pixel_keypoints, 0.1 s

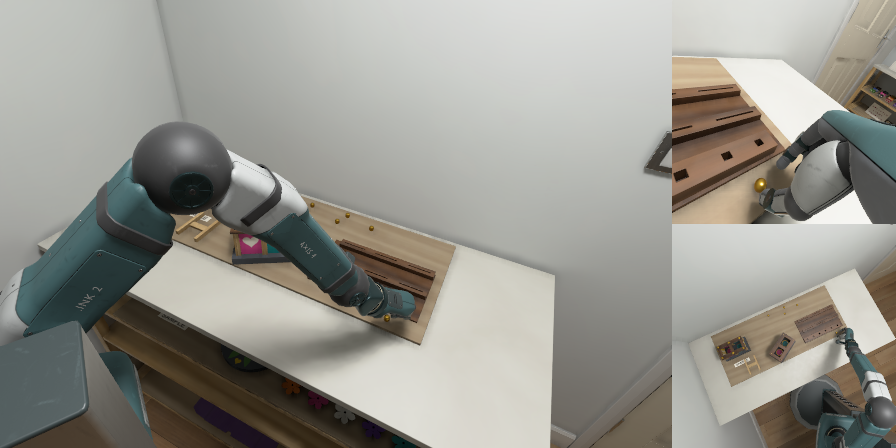R 123 205 840, -5 53 85, 100 1 6, 16, tips 15 25 125, 16 68 126, 6 43 74. Base. Camera 724, 4 -79 -62

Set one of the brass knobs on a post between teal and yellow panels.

R561605522542633519560633520t500500500i500500500m500500499 B500500500
